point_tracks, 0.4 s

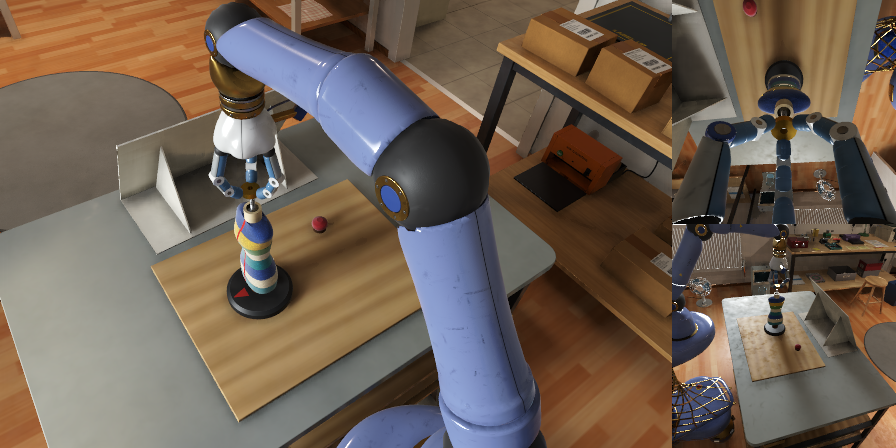R -134 -59 795, -6 66 75, 3 75 -66, 24, tips 0 -20 145, 17 10 145, -18 10 145. Base. Camera 861, 6 -66 -74
0: (243.6, 123.3, 0.706)
1: (250.6, 175.6, 0.810)
2: (248.1, 195.4, 0.781)
3: (0.000, -0.020, 0.145)
4: (0.017, 0.010, 0.145)
5: (-0.018, 0.010, 0.145)
base: (0.000, 0.000, 0.000)

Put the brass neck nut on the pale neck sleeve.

0: (244.5, 124.6, 0.708)
1: (250.9, 179.8, 0.807)
2: (249.3, 192.9, 0.787)
3: (0.000, -0.014, 0.143)
4: (0.010, 0.005, 0.142)
5: (-0.010, 0.004, 0.141)
